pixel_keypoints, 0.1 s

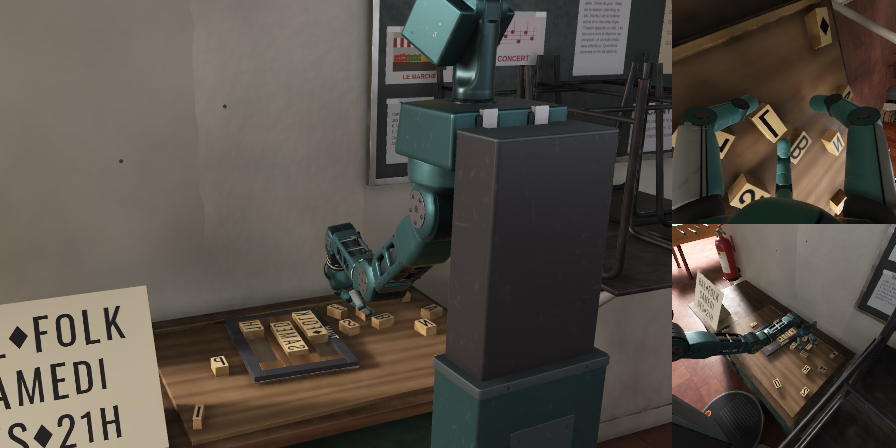R 83 198 1871, 54 68 51, 76 -13 -63, 69, tips 0 -43 153, 37 21 152, -37 21 152. Base. Camera 765, 1 -96 -28

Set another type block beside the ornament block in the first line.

R506572501519618500544615502t500506500i496497500m505497500 B500500500
